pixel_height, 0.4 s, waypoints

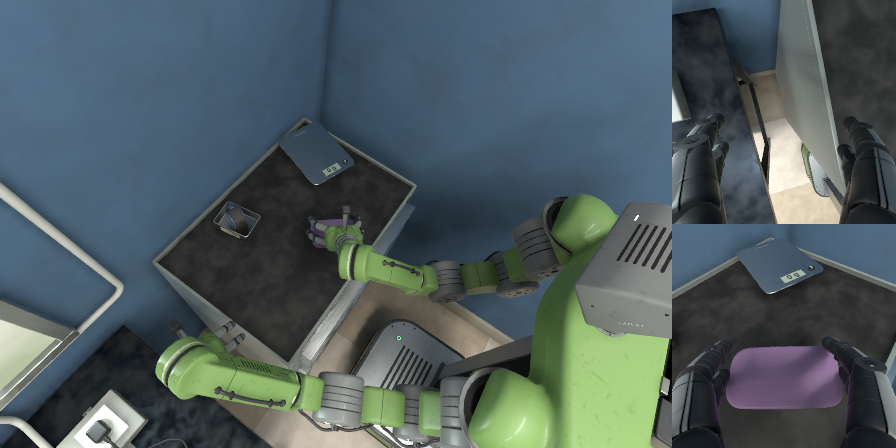R 98 901 483, -11 68 72, 99 2 13, 102, tips 18 -66 148, 18 51 150, -18 72 145, -18 -73 145. L -190 903 137, -9 97 24, 75 -9 65, 126, tips 18 74 147, 18 -74 147, -18 -74 147, -18 74 147. Camera 969, 10 88 47, 99 -11 0

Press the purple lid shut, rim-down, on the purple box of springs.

R334224068499500499501t500499500i500500500m500479505r500521505 L208352066
